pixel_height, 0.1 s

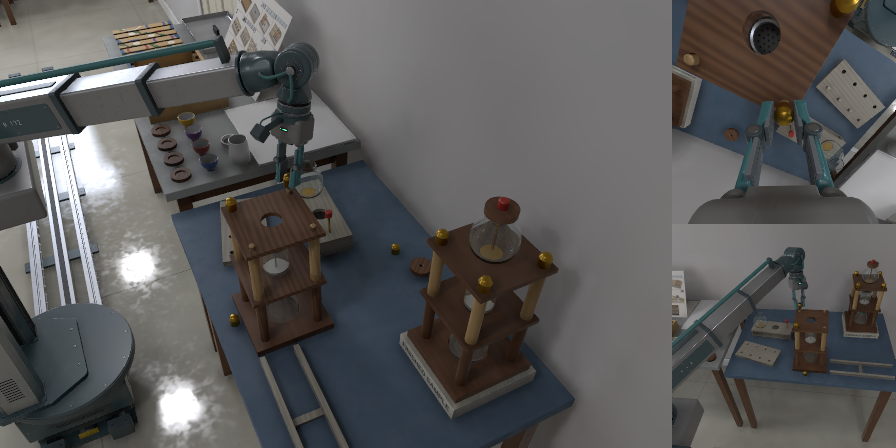R -101 681 906, -12 98 -17, -82 0 57, 22. Camera 1011, 0 67 75, 100 1 0

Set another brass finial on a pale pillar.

R287182314500500500491
